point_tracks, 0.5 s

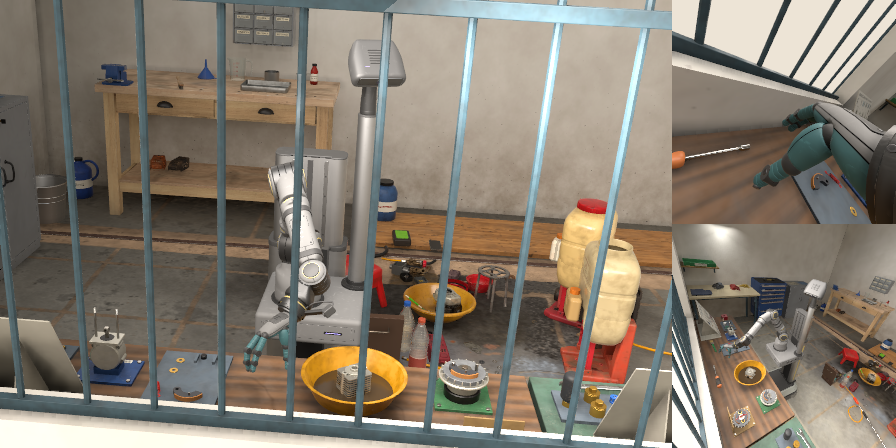R -139 299 1588, -8 100 -1, -80 -7 -60, 78, tips 13 -6 105, 18 84 105, 4 85 105. Base. Camera 1796, 5 -93 -35
0: (273.5, 307.9, 1.590)
1: (288.3, 363.8, 1.618)
2: (249.0, 365.7, 1.559)
3: (0.013, -0.006, 0.105)
4: (0.018, 0.084, 0.105)
5: (0.004, 0.085, 0.105)
base: (0.000, 0.000, 0.000)

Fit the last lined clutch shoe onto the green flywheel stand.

0: (231.9, 301.5, 1.603)
1: (249.7, 356.2, 1.632)
2: (204.0, 355.0, 1.608)
